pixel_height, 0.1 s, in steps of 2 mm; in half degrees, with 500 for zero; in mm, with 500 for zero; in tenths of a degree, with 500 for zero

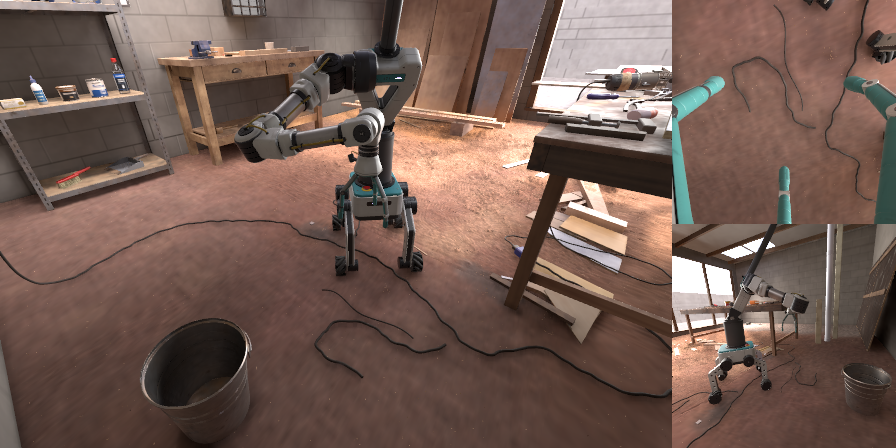R 87 504 889, 0 100 0, 99 0 11, 158, tips 0 -85 200, 74 43 200, -74 43 200. Base. Camera 1009, -1 52 85, 100 3 0

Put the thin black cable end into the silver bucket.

R364228221500486500482t500511500i491495500m509495500 B500500500
